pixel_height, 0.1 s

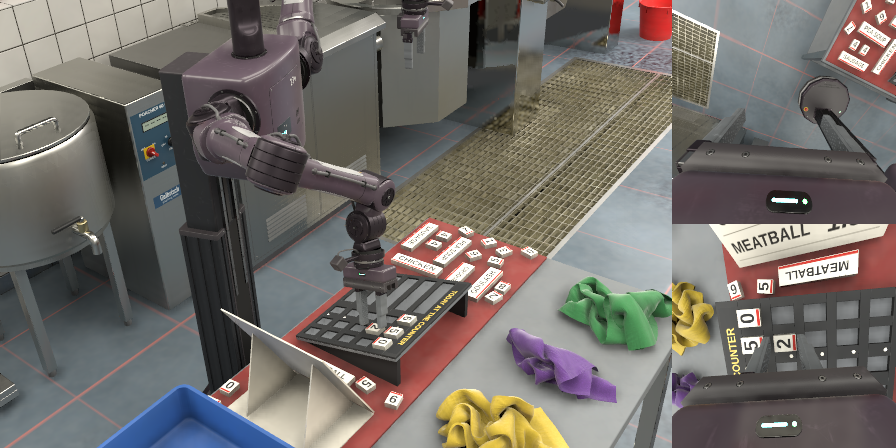R 18 1050 1287, 2 93 -36, -76 25 60, 38. L 171 742 2023, 0 100 0, -35 0 -94, 110. Base. Camera 1145, -3 53 85, 100 6 0

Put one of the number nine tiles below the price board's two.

R372316116508497500500 L414055403500500500500 B500500500
